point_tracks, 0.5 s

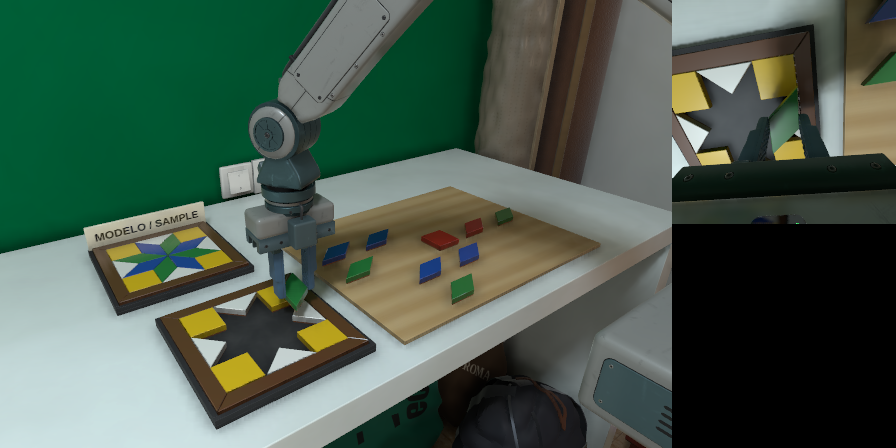R -59 85 671, 1 91 42, 86 -23 46, 34. Base. Camera 418, 0 -91 -42
0: (288.6, 204.6, 0.620)
1: (275.7, 288.3, 0.658)
2: (310.0, 277.4, 0.683)
base: (0.000, 0.000, 0.000)

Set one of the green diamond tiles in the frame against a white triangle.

0: (250.4, 213.9, 0.624)
1: (240.9, 296.7, 0.662)
2: (273.3, 284.8, 0.689)
